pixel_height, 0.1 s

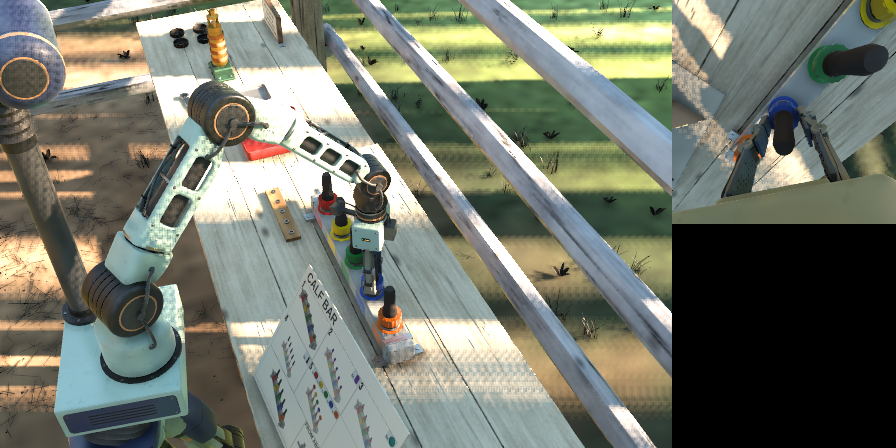R 24 1163 1160, 1 100 0, 27 0 96, 47. Base. Camera 1268, -3 65 76, 100 5 0

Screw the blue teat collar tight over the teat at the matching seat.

R370276105500559501496 B500500500
